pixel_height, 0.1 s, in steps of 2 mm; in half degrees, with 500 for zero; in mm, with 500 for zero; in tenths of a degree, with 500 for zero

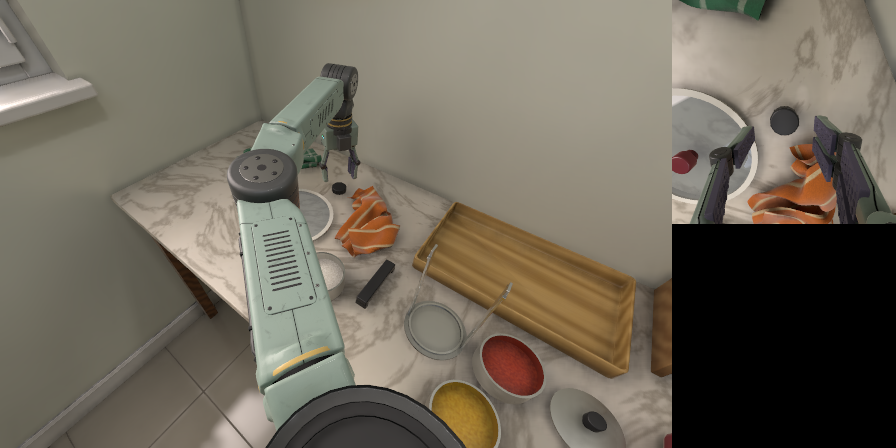R 8 499 670, 0 100 -1, 95 0 32, 68. Base. Camera 1349, 0 73 69, 100 0 0

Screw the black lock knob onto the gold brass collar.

R338172425500500500500 B500500500
